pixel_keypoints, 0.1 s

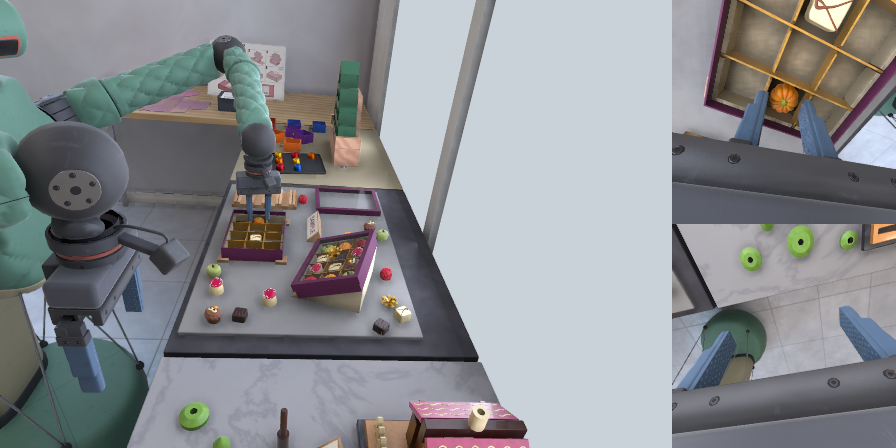R -255 131 478, -9 86 50, 6 51 -86, 110. L -208 -24 1116, -9 86 50, -97 5 -25, 34. Base. Camera 1428, 9 -86 -50

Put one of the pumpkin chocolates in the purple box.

R259540501300612500255738500 L422424500412486500432485500 B500500500
